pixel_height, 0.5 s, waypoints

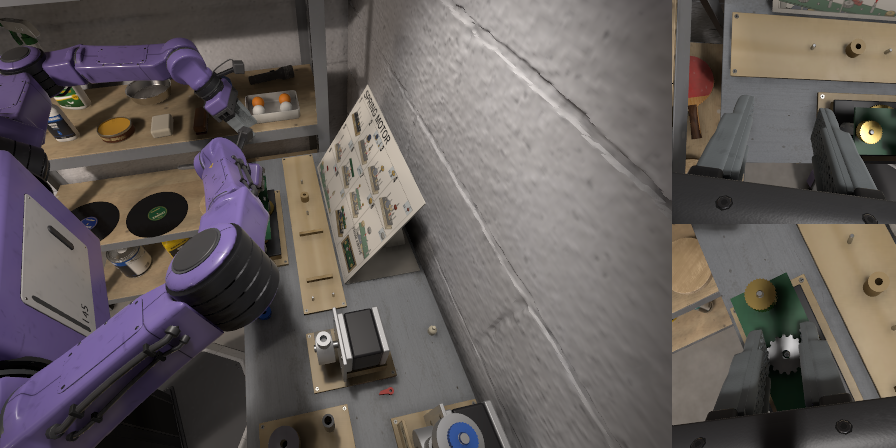R -218 591 583, 4 84 55, 100 0 -7, 26. L -241 532 738, 49 87 3, 6 0 -100, 46. Base. Camera 721, -1 79 61, 100 2 0

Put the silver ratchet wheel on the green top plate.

R254188116500500500496 L248127189 B500500500
